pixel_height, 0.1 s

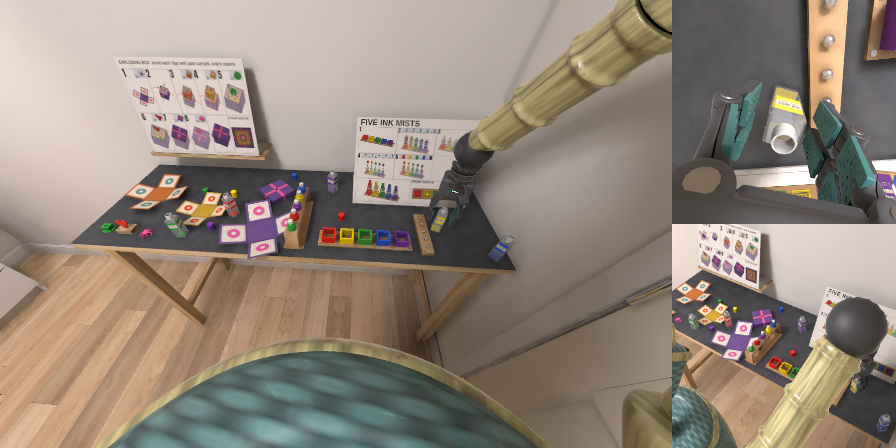R 342 506 517, 0 100 1, -90 0 44, 54. Camera 573, 0 73 69, 100 0 0

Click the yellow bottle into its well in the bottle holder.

R441214067500500500460
